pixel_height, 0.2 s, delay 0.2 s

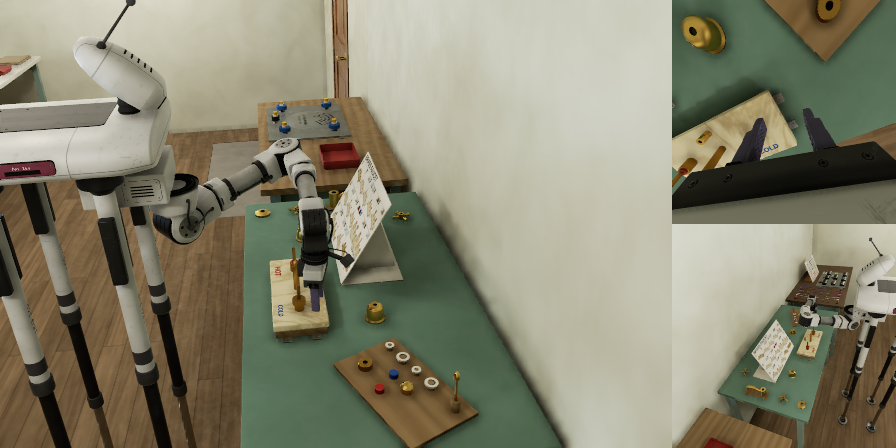R -73 893 1268, 0 100 0, -11 0 -99, 52. Base. Camera 1027, -1 47 88, 100 3 0

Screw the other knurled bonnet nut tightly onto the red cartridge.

R343323105500473499500 B500500500
